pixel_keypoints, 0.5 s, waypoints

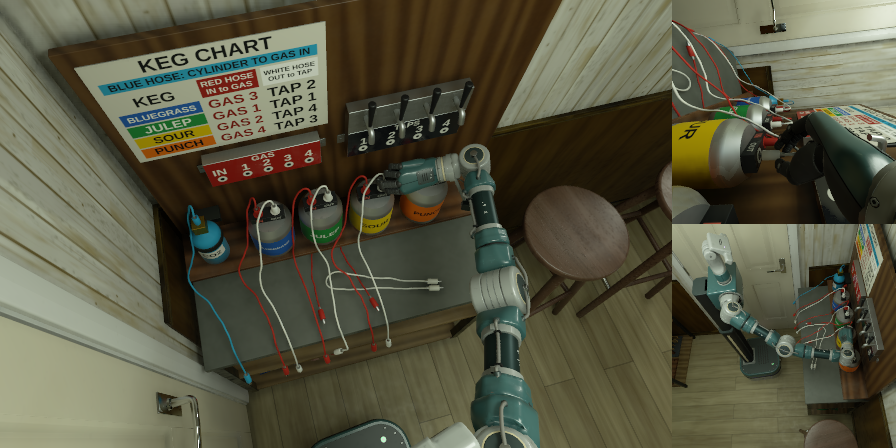R 128 -110 1169, -64 -13 76, -73 42 -54, 10, tips 12 35 123, 24 60 126, 7 60 125, -10 41 62, -22 41 55. Base. Camera 2057, 0 -42 -91

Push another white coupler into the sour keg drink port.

R585439500554430502543439497t503494501i499506500m499505500r500499502l501499505 B500500500
